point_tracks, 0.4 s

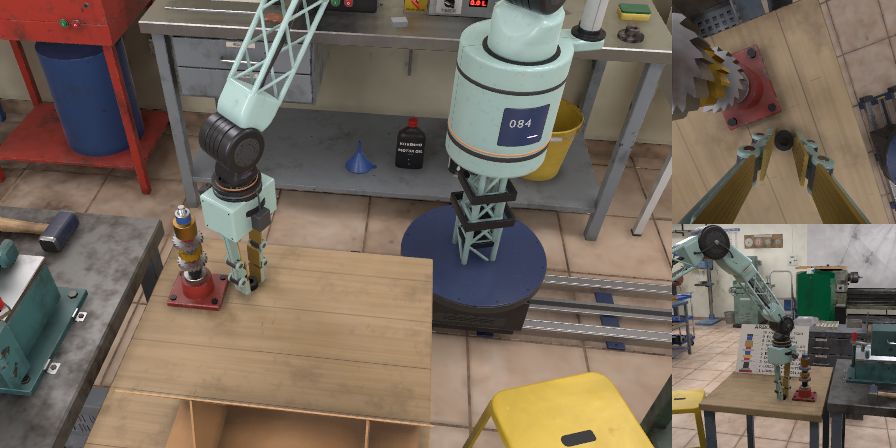R -179 109 1308, 0 74 68, 58 -55 60, 31. Base. Camera 994, 0 -74 -68
0: (242.9, 233.6, 1.227)
1: (240.2, 283.2, 1.293)
2: (256.5, 268.3, 1.323)
base: (0.000, 0.000, 0.000)

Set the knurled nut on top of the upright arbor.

0: (241.6, 227.0, 1.216)
1: (240.7, 275.9, 1.284)
2: (253.8, 263.9, 1.309)
